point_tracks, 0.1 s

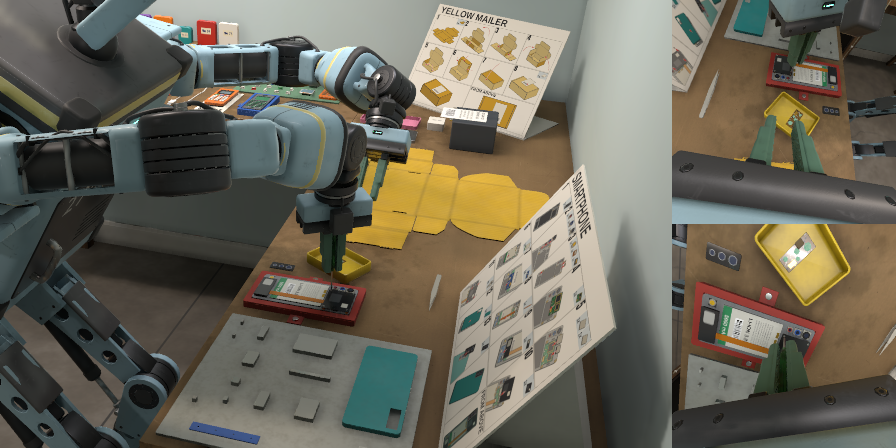R -6 63 1151, -4 88 48, 95 -12 30, 8. L 53 -57 1262, -24 93 -27, -95 -18 25, 20. Base. Camera 676, 4 -88 -48
0: (333.7, 195.9, 1.093)
1: (322.9, 263.2, 1.146)
2: (339.1, 260.8, 1.155)
10: (380.0, 130.8, 1.295)
11: (353.9, 189.1, 1.267)
12: (375.7, 192.8, 1.257)
base: (0.000, 0.000, 0.000)

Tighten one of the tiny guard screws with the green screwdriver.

0: (334.0, 193.3, 1.091)
1: (325.4, 259.9, 1.147)
2: (337.6, 259.4, 1.150)
10: (380.2, 130.9, 1.295)
11: (354.2, 189.2, 1.268)
12: (375.9, 192.9, 1.258)
